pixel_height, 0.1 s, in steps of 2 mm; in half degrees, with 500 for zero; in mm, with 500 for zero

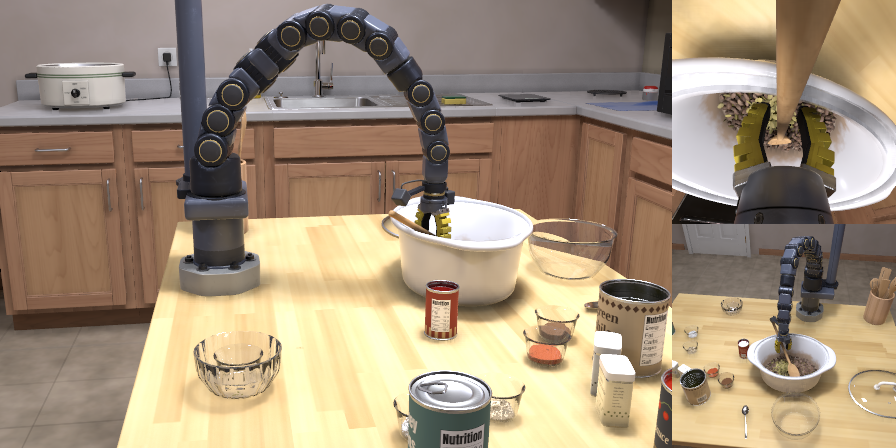R 181 402 1334, -1 100 -1, -61 0 79, 32. Camera 1256, 0 27 96, 100 0 0

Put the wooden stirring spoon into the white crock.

R431241427500500500499
